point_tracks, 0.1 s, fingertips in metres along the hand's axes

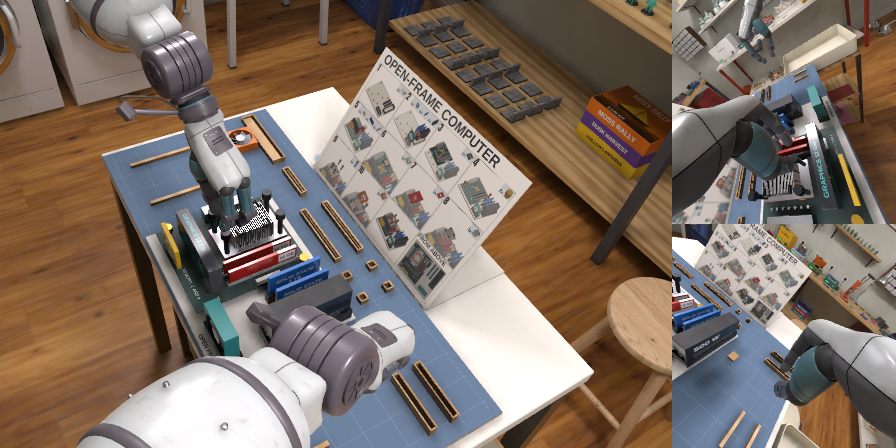R 40 207 817, -8 66 75, 73 -47 49, 8, tips 21 38 153, 23 79 155, 8 55 93. L -192 -20 1038, -8 65 75, -71 -57 42, 19, tips 21 -38 154, 34 -78 155, 9 -78 155. Camera 926, 8 -66 -75
0: (376.2, 331.4, 0.726)
1: (357.1, 384.9, 0.810)
2: (372.2, 372.1, 0.823)
3 thumb: (0.021, 0.038, 0.153)
4 index: (0.023, 0.079, 0.155)
5 middle: (0.008, 0.055, 0.093)
10: (217.4, 159.3, 0.948)
11: (214.7, 204.6, 1.046)
12: (229.3, 217.6, 1.030)
13 thumb: (0.021, -0.038, 0.154)
14 index: (0.034, -0.078, 0.155)
15 middle: (0.009, -0.078, 0.155)

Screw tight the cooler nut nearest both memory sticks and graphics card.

0: (376.2, 331.6, 0.726)
1: (357.0, 385.0, 0.809)
2: (372.1, 372.3, 0.823)
10: (217.6, 166.9, 0.961)
11: (215.3, 211.2, 1.059)
12: (229.6, 223.9, 1.043)
13 thumb: (0.021, -0.039, 0.153)
